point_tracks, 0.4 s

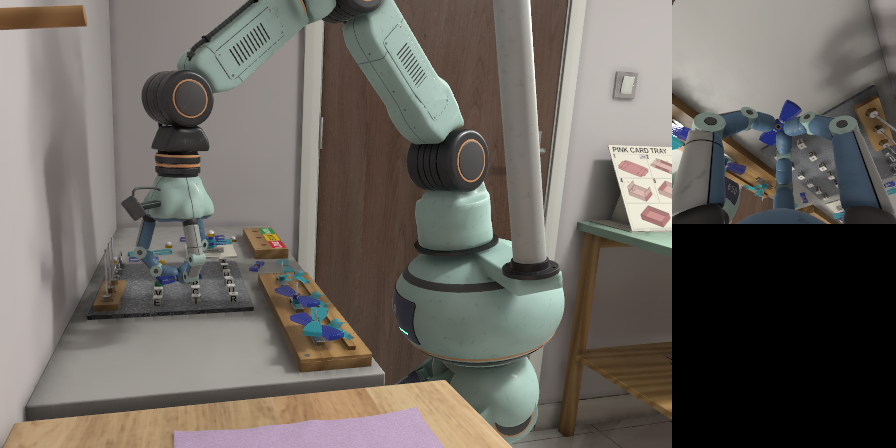R -224 79 777, -5 98 19, -63 -18 76, 8, tips 0 -19 132, 7 4 133, -7 4 132. Base. Camera 314, 4 -98 -19
0: (177.1, 194.7, 0.754)
1: (181.8, 280.7, 0.766)
2: (173.7, 275.7, 0.787)
3: (0.000, -0.019, 0.132)
4: (0.007, 0.004, 0.133)
5: (-0.007, 0.004, 0.132)
base: (0.000, 0.000, 0.000)

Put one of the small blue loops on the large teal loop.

0: (233.3, 198.4, 0.737)
1: (241.0, 284.9, 0.756)
2: (224.4, 282.6, 0.762)
4: (0.006, 0.003, 0.132)
5: (-0.006, 0.003, 0.132)
